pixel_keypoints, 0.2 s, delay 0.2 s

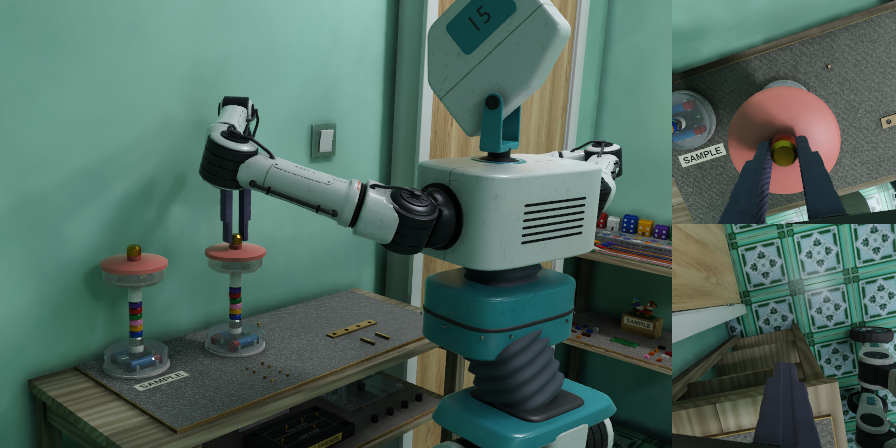R 340 122 1913, -3 98 21, 44 21 -87, 0. L -212 24 1569, -4 98 21, 80 -10 59, 26. Base. Camera 621, 3 -98 -21

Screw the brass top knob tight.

R634502500627567502634572498 L400433500412514503387518497 B500500500
